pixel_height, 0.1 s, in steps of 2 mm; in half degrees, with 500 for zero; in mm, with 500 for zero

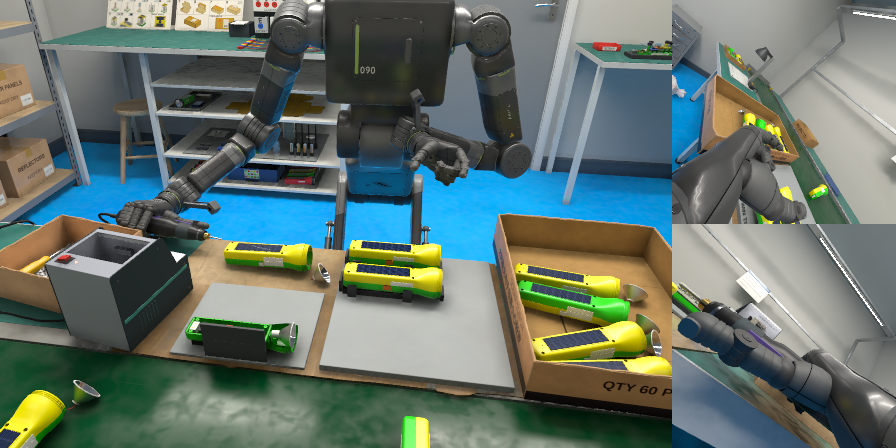R -419 560 876, -25 53 -81, -7 -85 -53, 14, tips 122 5 20, 20 37 83, 5 31 82, -13 39 82, -27 34 81. L 207 390 900, -33 5 -94, -94 -1 33, 55, tips 15 1 124, 15 -94 125, 6 -44 74, -10 -40 66, -22 -39 59. Camera 1322, 0 50 87, 100 -1 0

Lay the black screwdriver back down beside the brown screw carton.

R135246382501500500499t500500500i500499494m500498495r500502495l499498495 L438169466500500500499t500501500i500501500m500500500r500500500l500500500
